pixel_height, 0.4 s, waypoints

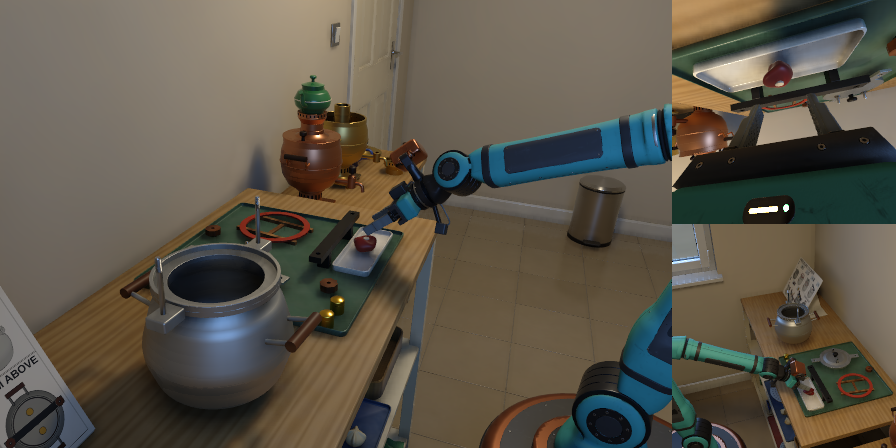R 107 515 1135, -72 65 26, -34 0 -94, 62. Camera 601, 2 42 91, 100 -4 0

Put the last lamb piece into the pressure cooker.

R363237042497507493497
